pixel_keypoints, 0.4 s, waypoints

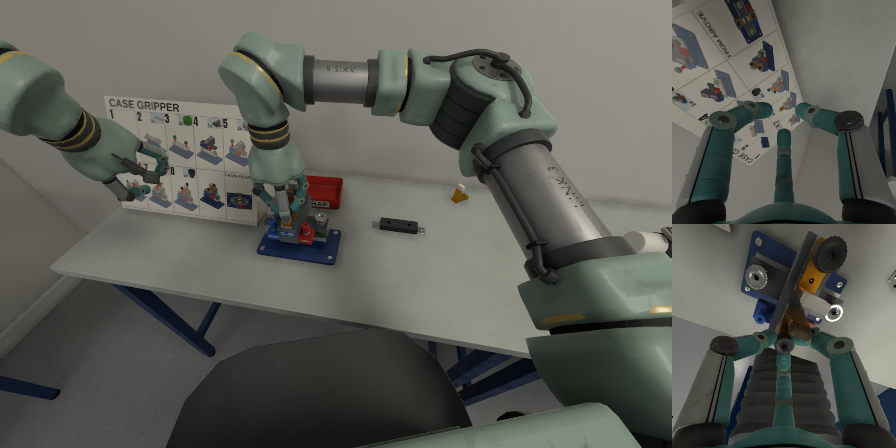R -101 -27 488, 0 69 73, 96 21 -20, 19, tips 0 -18 146, 15 10 146, -15 8 145. L -368 -92 468, -16 19 97, 1 98 -19, 32, tips 0 24 147, 21 -12 147, -21 -12 147. Base. Camera 495, 0 -69 -72

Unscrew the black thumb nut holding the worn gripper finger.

R438398499443476495455479503t500505498i492495496m508496497 L260380501308448499311406502t500500500i500500500m500500500 B500500500
